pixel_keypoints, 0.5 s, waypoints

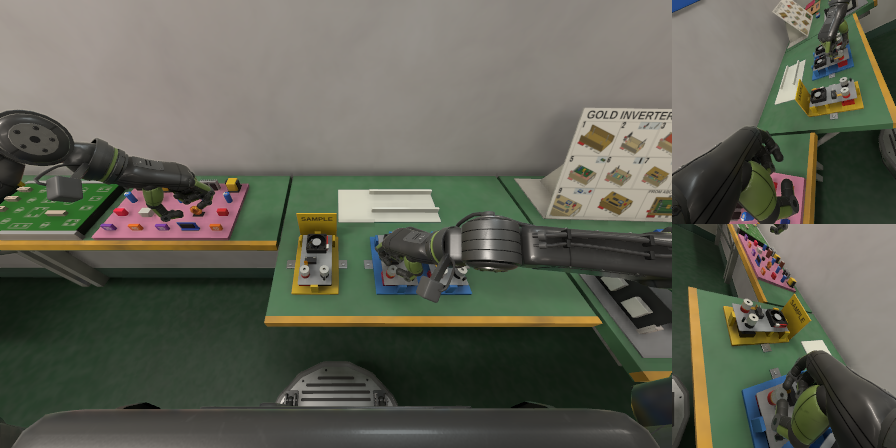R 127 100 498, 0 64 77, -67 -57 47, 6, tips 17 32 107, 18 61 108, 7 45 63, -10 43 56, -22 42 51. L -303 -23 474, 0 64 76, -82 44 -37, 15, tips 17 -26 106, 17 -68 108, 6 -44 74, -10 -40 66, -21 -39 60. Base. Head 0 50. Camera 497, 0 -64 -77

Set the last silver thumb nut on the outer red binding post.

R568518502562567511547564492t500496500i499506500m500499502r500499502l500499501 L323411500346488497366476502t500500500i500500500m500500500r500500500l501500500 B500500500
